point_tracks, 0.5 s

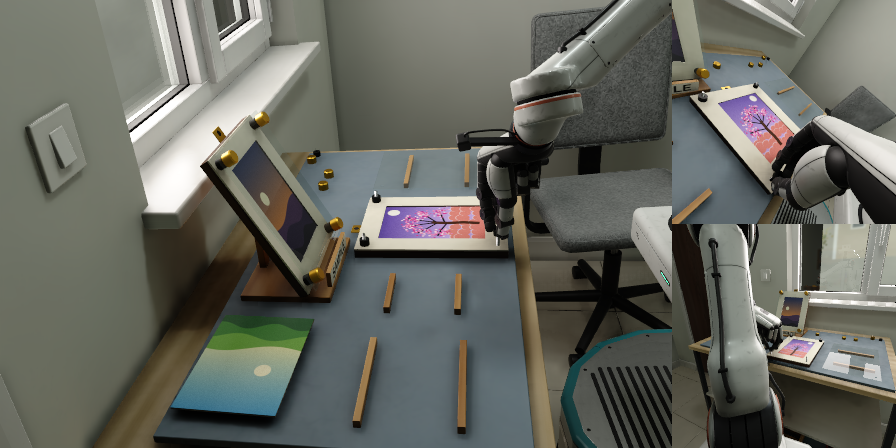R 281 -1 1139, 10 89 45, -8 -44 89, 6, tips 21 51 176, 34 80 179, 9 77 178, -15 61 79, -31 59 72. Base. Camera 632, -10 -88 -47
0: (499.4, 157.4, 1.085)
1: (501.1, 226.0, 1.127)
2: (496.6, 219.3, 1.150)
3: (0.021, 0.051, 0.176)
4: (0.034, 0.080, 0.179)
5: (0.009, 0.077, 0.178)
6: (-0.015, 0.061, 0.079)
7: (-0.031, 0.059, 0.072)
base: (0.000, 0.000, 0.000)

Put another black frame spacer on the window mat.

0: (499.2, 159.7, 1.087)
1: (500.4, 227.3, 1.132)
2: (496.9, 222.1, 1.150)
3: (0.022, 0.062, 0.173)
4: (0.032, 0.073, 0.177)
5: (0.009, 0.073, 0.176)
6: (-0.015, 0.062, 0.079)
